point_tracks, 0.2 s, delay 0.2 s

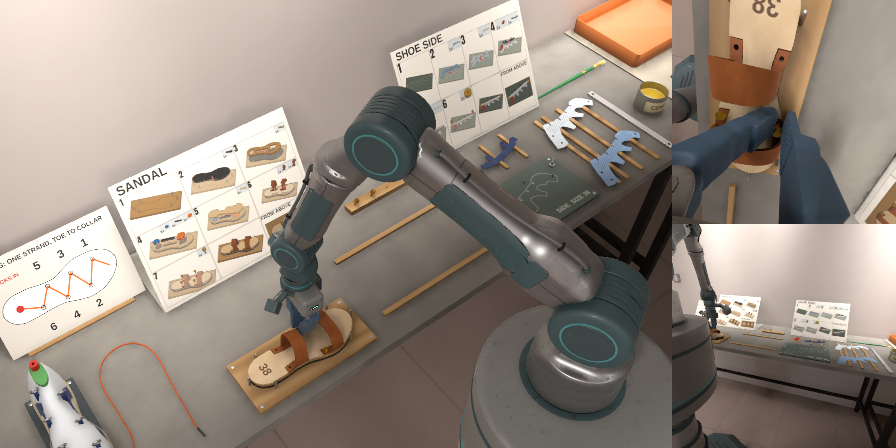R -75 203 1569, -2 67 75, -54 -64 56, 10. Base. Camera 1354, 0 -66 -75
0: (297.4, 286.6, 1.480)
1: (302.4, 326.8, 1.561)
2: (295.0, 316.4, 1.578)
base: (0.000, 0.000, 0.000)

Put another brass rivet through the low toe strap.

0: (297.9, 287.5, 1.481)
1: (302.4, 327.0, 1.563)
2: (295.9, 317.9, 1.578)
